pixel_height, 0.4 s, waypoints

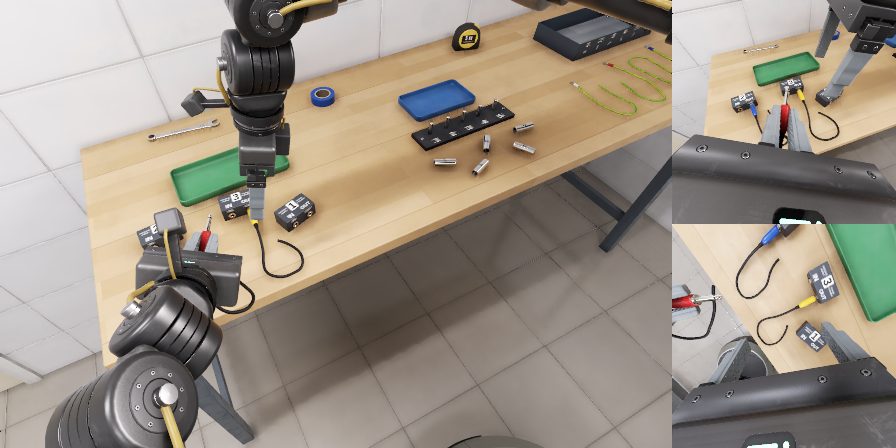R -146 443 440, -20 98 -3, -13 0 99, 99. L -205 437 328, -17 46 87, 96 28 3, 11. Camera 590, -4 78 63, 100 5 0

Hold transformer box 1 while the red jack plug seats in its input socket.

R271181129497551493500 L210237162501476499489
